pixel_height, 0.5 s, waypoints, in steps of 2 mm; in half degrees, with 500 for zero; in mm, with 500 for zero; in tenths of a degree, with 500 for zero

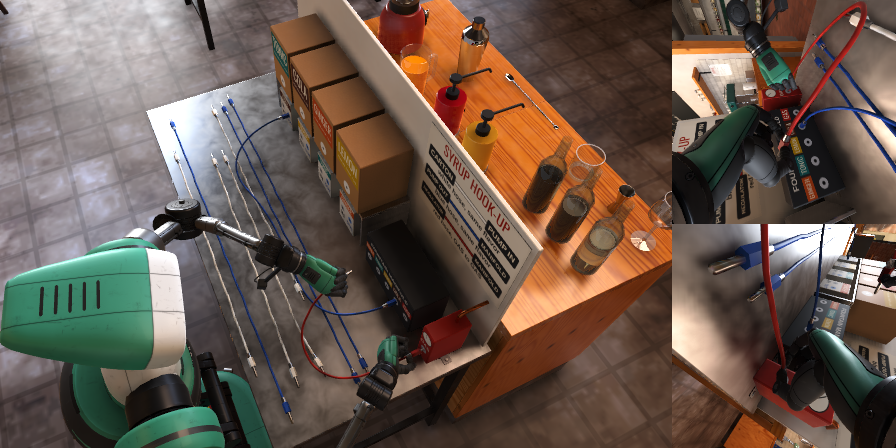R 187 1343 497, 80 54 26, -41 18 89, 0, tips 20 35 107, 19 55 108, 7 44 64, -10 41 57, -22 42 51. L 10 1245 663, 62 65 44, -58 1 81, 2, tips 17 -35 106, 18 -59 108, 7 -45 62, -10 -43 56, -22 -42 50. Base. Camera 2192, 0 83 56, 100 0 0

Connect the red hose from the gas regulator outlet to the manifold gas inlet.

R419350425500500499499t501523485i505478485m500501499r499502499l500500500 L342278473500500500498t501489494i502510495m500500500r500500500l500500500 B500500500
